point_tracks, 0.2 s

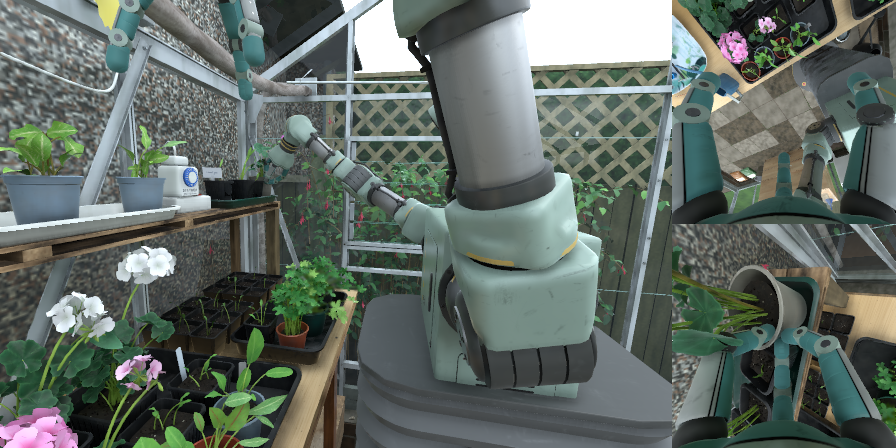R -251 -162 1151, -53 68 51, 57 73 -38, 6, tips 0 -20 147, 7 1 145, -7 1 146. L -135 -165 327, -2 99 16, 19 -16 97, 142, tips 0 82 147, 71 -41 147, -71 -41 147. Camera 1315, 2 -99 -16
0: (282.0, 154.3, 1.089)
1: (266.1, 177.4, 1.155)
2: (269.6, 182.1, 1.146)
3: (0.000, -0.020, 0.147)
4: (0.007, 0.001, 0.145)
5: (-0.007, 0.001, 0.146)
10: (202.2, -60.4, 0.307)
11: (244.2, 88.4, 0.406)
12: (148.4, 34.8, 0.249)
13: (0.000, 0.082, 0.147)
14: (0.071, -0.041, 0.147)
15: (-0.071, -0.041, 0.147)

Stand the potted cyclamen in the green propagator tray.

0: (281.9, 154.8, 1.090)
1: (265.8, 177.5, 1.157)
2: (269.9, 183.1, 1.145)
3: (0.000, -0.023, 0.146)
4: (0.010, 0.004, 0.145)
5: (-0.009, 0.004, 0.146)
10: (202.3, -59.9, 0.308)
11: (244.1, 88.6, 0.406)
12: (148.3, 35.0, 0.249)
